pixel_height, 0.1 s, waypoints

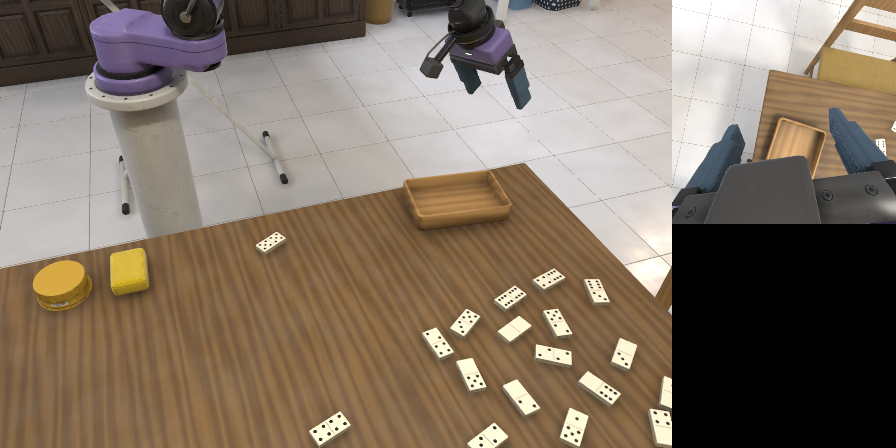R 267 475 880, 46 87 18, 60 -16 -78, 94. Camera 675, 0 66 75, 100 1 0

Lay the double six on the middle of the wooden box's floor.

R525119179508542494500
